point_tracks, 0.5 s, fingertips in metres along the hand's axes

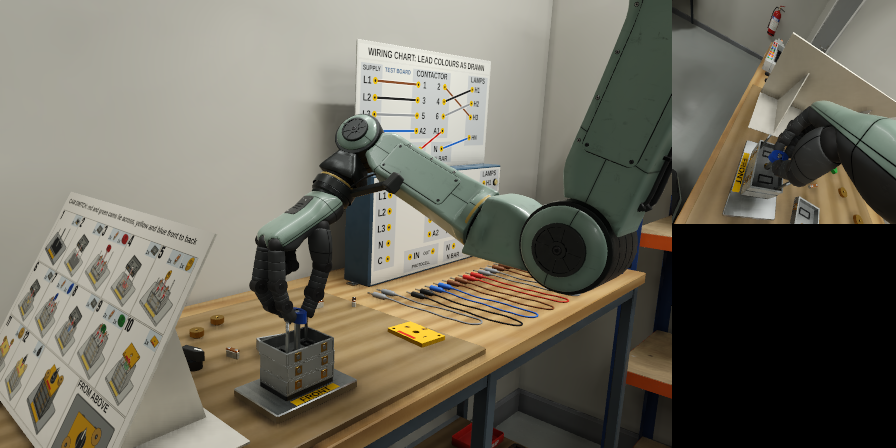R -55 116 766, 1 100 9, -87 5 -48, 13, tips 20 40 148, 30 71 151, 8 72 148, -13 51 67. Base. Camera 399, 2 -98 -19
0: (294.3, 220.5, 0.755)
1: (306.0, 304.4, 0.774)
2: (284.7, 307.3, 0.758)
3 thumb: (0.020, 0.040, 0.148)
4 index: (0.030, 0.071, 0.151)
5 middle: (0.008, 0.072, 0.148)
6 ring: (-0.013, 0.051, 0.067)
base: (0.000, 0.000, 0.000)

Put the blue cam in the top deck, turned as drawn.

0: (294.1, 243.2, 0.761)
1: (301.6, 326.5, 0.777)
2: (288.6, 328.6, 0.767)
3 thumb: (0.021, 0.044, 0.147)
4 index: (0.030, 0.067, 0.149)
5 middle: (0.008, 0.070, 0.148)
6 ring: (-0.013, 0.051, 0.068)
